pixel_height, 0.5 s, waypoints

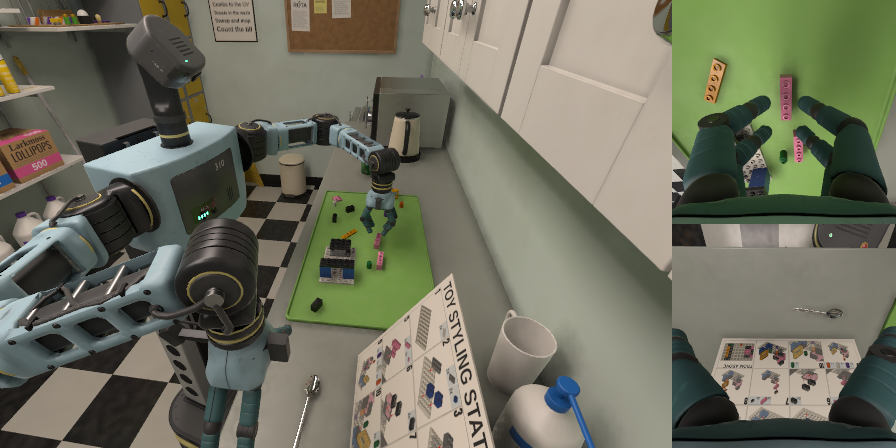R -105 414 224, 0 100 0, 12 0 99, 112, tips 19 -95 113, 19 94 113, -19 94 113, -19 -94 113. L 131 565 835, -1 100 0, 96 0 -28, 26, tips 19 21 131, 19 -21 131, -19 -21 131, -19 22 131. Base. Camera 636, 0 55 83, 100 0 0

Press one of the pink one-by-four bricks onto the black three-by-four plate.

R254395222i500500500m500500500r500500500 L378228061500496500501t500500500i500500500m500500500r500500500 B500500500
